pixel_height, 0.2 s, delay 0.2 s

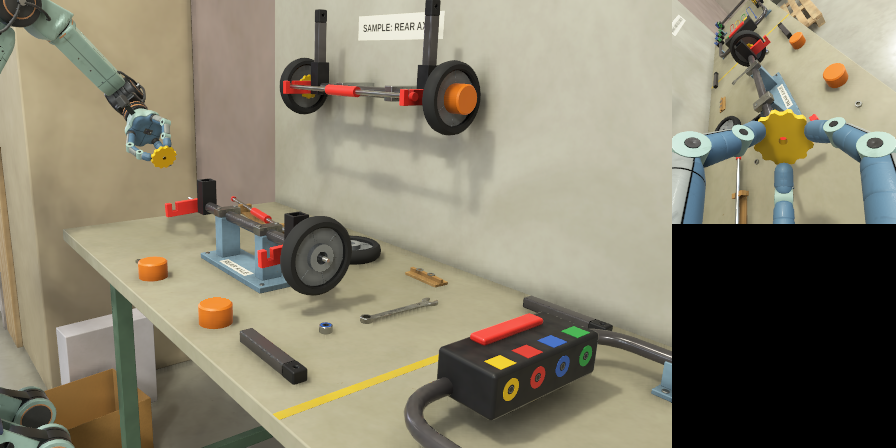R -395 211 1406, 53 46 -71, -54 83 13, 41, tips 0 -27 146, 25 15 145, -26 15 145. Base. Camera 422, 1 25 97, 100 -2 0

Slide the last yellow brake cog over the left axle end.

R167159187454486515485t500516494i481489491m519489491 B500500500
